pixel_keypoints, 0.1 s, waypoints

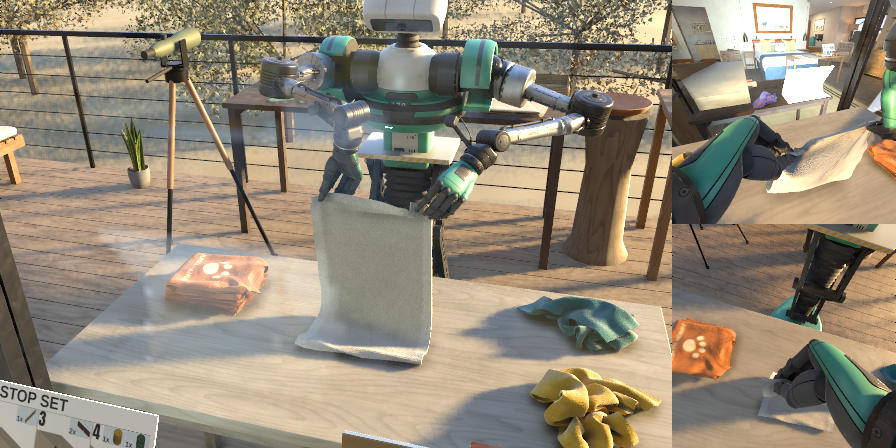R -28 -64 1513, -47 88 10, 39 11 91, 0, tips 16 40 124, 22 50 126, 3 49 126, -13 47 122, -27 47 109. L 198 -37 1451, -59 67 45, 33 -31 89, 0, tips 18 -46 123, 22 -56 127, 3 -45 125, -12 -47 122, -27 -47 109. Base. Camera 1733, -4 -89 -45

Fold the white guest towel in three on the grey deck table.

R515409522490473529494473529t505538477i496476488m502487492r500500500l500500499 L620434530588484536586488537t503467478i496531486m503510494r500500500l500499500 B500501500
